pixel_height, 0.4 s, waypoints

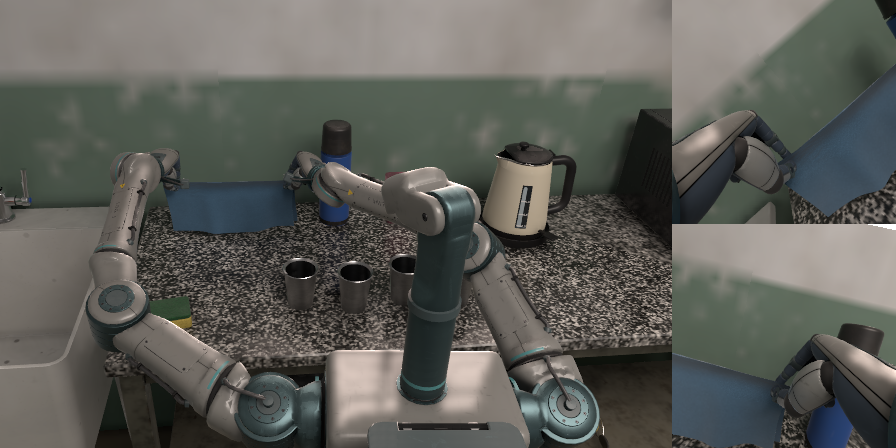R -91 652 1295, -51 74 45, 2 -51 86, 0, tips 16 36 122, 18 51 120, 7 34 78, -8 30 70, -17 31 62. L -347 651 1266, 3 86 50, -5 50 -86, 0, tips 16 -38 121, 17 -53 120, 7 -33 72, -8 -29 66, -17 -31 58. Camera 804, 2 51 86, 100 -3 0

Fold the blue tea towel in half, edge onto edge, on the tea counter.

R288184140509500499500t499509497i501492497m500499495r500500496l501500498 L175186141509502500500t499494498i501508497m500500500r500500499l500500500
